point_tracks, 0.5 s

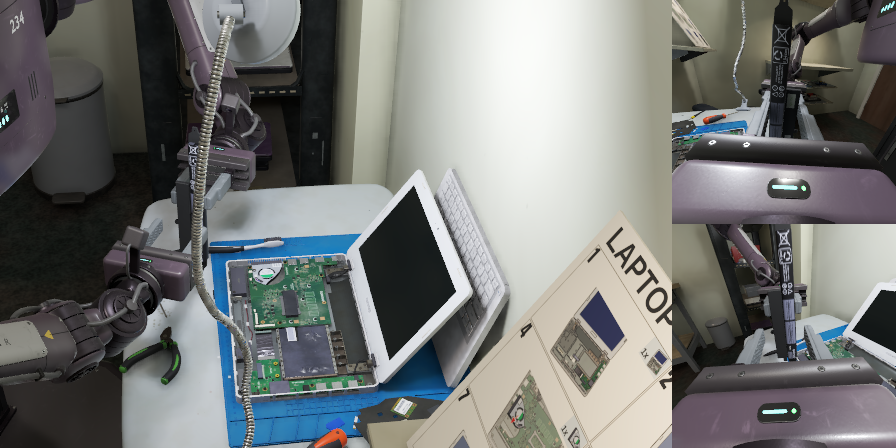R -222 12 1234, 24 -52 82, 97 17 -18, 56. L -207 -39 1269, -24 52 -82, -97 -17 17, 40. Base. Camera 916, 4 -81 -59
0: (141.6, 280.4, 1.136)
1: (152.3, 226.8, 1.241)
2: (203.0, 236.4, 1.228)
10: (221.2, 157.8, 1.367)
11: (173.4, 192.5, 1.274)
12: (212.2, 199.3, 1.264)
base: (0.000, 0.000, 0.000)

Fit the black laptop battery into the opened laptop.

0: (144.4, 277.9, 1.142)
1: (154.8, 224.8, 1.247)
2: (205.4, 234.2, 1.233)
10: (221.4, 157.6, 1.367)
11: (175.0, 192.6, 1.273)
12: (210.6, 198.8, 1.264)
